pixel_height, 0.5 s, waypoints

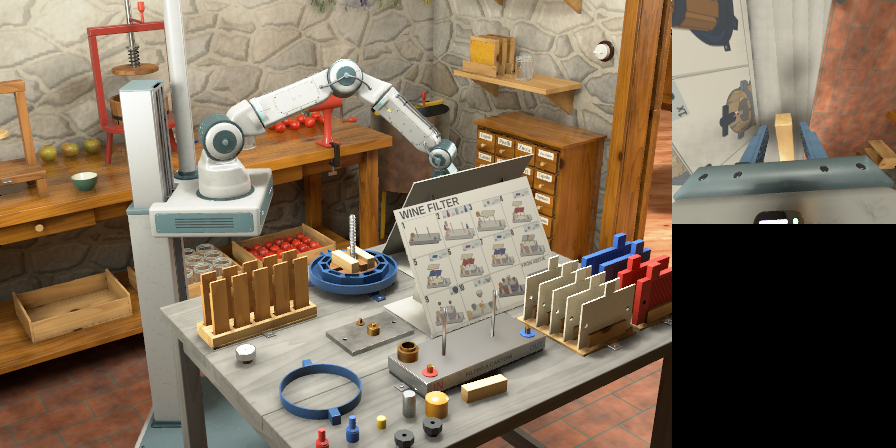R 324 857 2162, 16 98 13, -63 0 77, 44. Base. Camera 882, -1 37 93, 100 2 0

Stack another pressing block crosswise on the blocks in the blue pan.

R450223018500500500460 B500500500
